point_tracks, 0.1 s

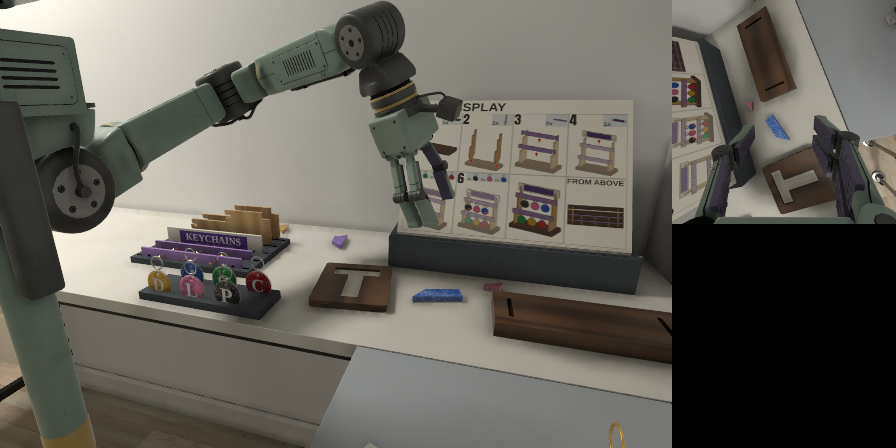R 144 -31 596, 41 86 31, -59 51 -63, 72. Base. Camera 1148, -1 -95 -30
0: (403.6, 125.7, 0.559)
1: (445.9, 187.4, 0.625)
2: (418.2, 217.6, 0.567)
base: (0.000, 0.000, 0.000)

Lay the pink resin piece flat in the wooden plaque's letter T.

0: (431.4, 156.2, 0.605)
1: (463.3, 212.1, 0.668)
2: (461.5, 230.5, 0.622)
